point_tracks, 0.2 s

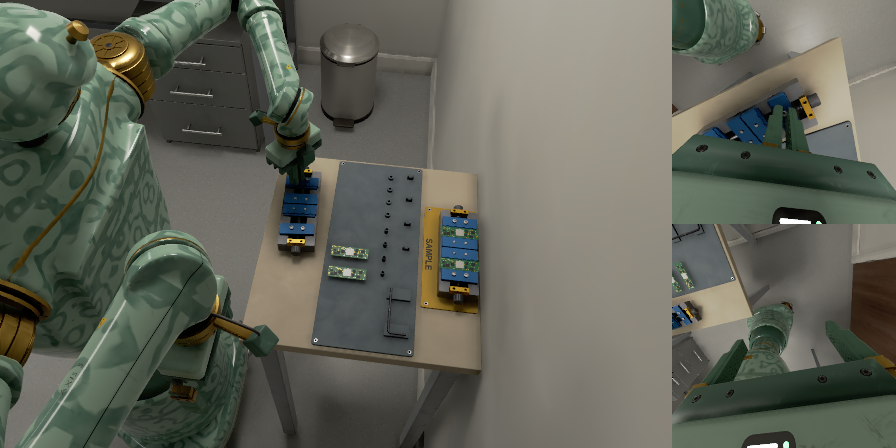R -154 166 666, -1 55 83, -13 83 -55, 110. L -84 -101 1148, 0 55 83, 70 -60 40, 7. Base. Camera 1804, 1 -55 -83
0: (189.9, 317.5, 0.566)
1: (223.6, 308.7, 0.702)
2: (196.4, 409.6, 0.631)
10: (292.2, 137.3, 1.048)
11: (300.3, 172.3, 1.153)
12: (291.2, 179.3, 1.143)
base: (0.000, 0.000, 0.000)

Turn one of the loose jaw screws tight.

0: (189.7, 317.9, 0.566)
1: (223.5, 309.0, 0.702)
2: (196.2, 410.0, 0.631)
10: (292.0, 137.3, 1.048)
11: (300.0, 174.6, 1.150)
12: (291.1, 177.0, 1.146)
